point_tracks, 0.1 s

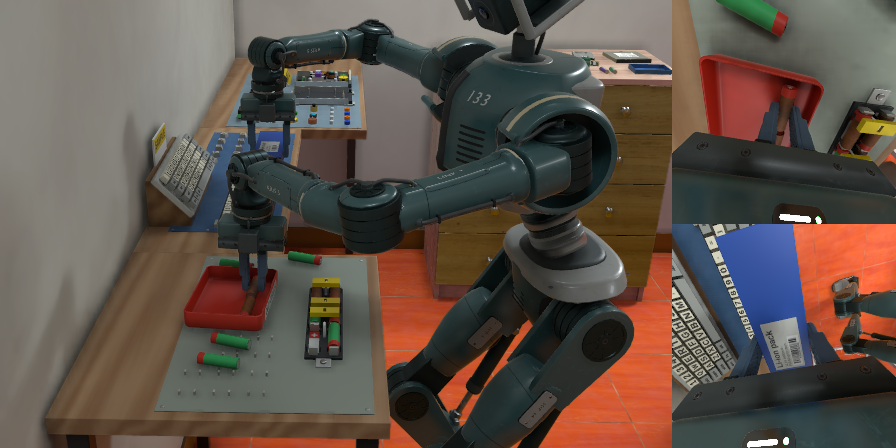R -141 -155 1764, -1 91 41, 100 1 0, 58. L -143 102 1446, -2 92 39, 100 5 -8, 16. Base. Camera 711, 1 -91 -41
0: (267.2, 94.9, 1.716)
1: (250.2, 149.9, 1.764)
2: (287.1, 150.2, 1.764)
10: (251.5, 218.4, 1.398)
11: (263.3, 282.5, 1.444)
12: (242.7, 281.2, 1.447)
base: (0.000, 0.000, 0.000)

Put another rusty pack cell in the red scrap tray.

0: (267.2, 94.9, 1.715)
1: (252.5, 149.8, 1.764)
2: (284.9, 150.1, 1.764)
10: (251.2, 220.3, 1.399)
11: (258.5, 284.0, 1.446)
12: (247.0, 283.3, 1.447)
